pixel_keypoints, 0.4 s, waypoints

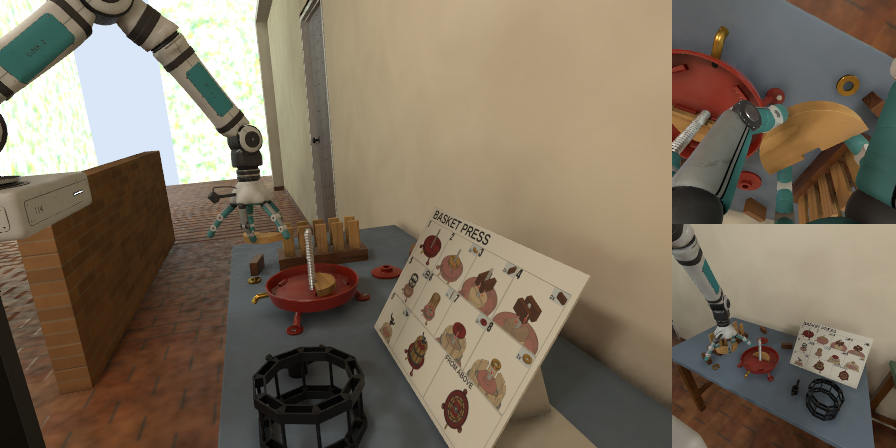R -215 33 1094, 6 98 20, 31 -21 93, 86, tips 0 -8 146, 110 -36 130, 42 58 146, -42 59 146, -110 -36 130. Base. Camera 470, -7 -96 -26

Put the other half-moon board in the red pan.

R410472458397547481430536443t500514491i501499499m495486501r505486501l499499499 B500500500
